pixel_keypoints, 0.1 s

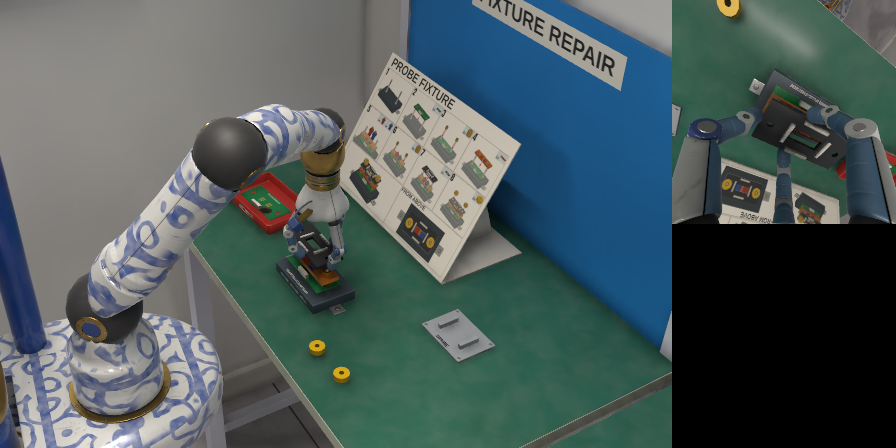R -25 49 1668, -1 80 59, -51 -52 69, 58, tips 0 -36 147, 33 19 147, -33 19 147. Base. Camera 1131, 0 -80 -60

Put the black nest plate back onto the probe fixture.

R487457501494554504478525498t500505499i492497498m508496498 B500500500
